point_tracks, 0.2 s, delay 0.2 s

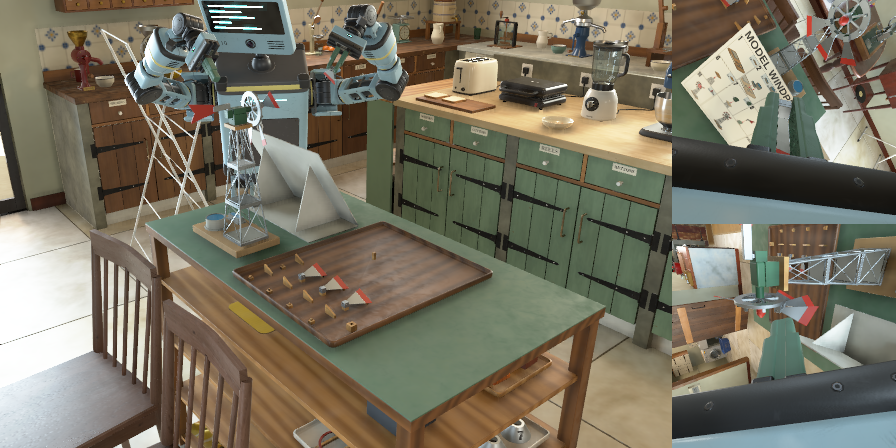R -346 -421 1861, 46 81 -37, -56 59 58, 0. L -8 -477 1970, -43 84 -34, -89 -46 0, 12. Base. Camera 1692, -1 -92 -40
0: (198.0, 46.3, 1.906)
1: (215.6, 73.3, 1.856)
2: (212.4, 78.4, 1.867)
10: (349.0, 36.0, 2.010)
11: (327.6, 62.9, 1.970)
12: (337.0, 67.8, 1.970)
base: (0.000, 0.000, 0.000)

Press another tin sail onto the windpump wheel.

0: (202.3, 68.3, 1.868)
1: (223.7, 88.1, 1.803)
2: (222.5, 94.2, 1.816)
10: (334.2, 55.5, 1.965)
11: (303.4, 72.8, 1.917)
12: (307.2, 78.7, 1.922)
